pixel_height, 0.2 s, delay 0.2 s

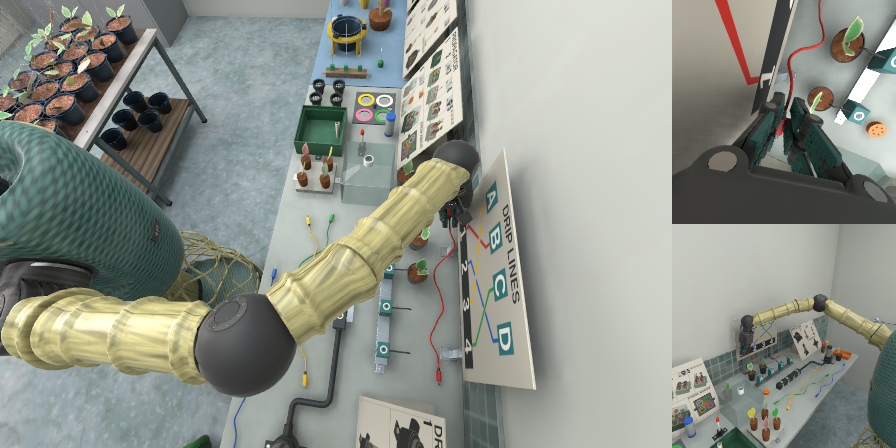R 254 712 355, 22 98 -2, -97 22 11, 11. Base. Camera 913, -6 90 43, 100 6 0

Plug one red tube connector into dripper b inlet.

R462229288497500477489
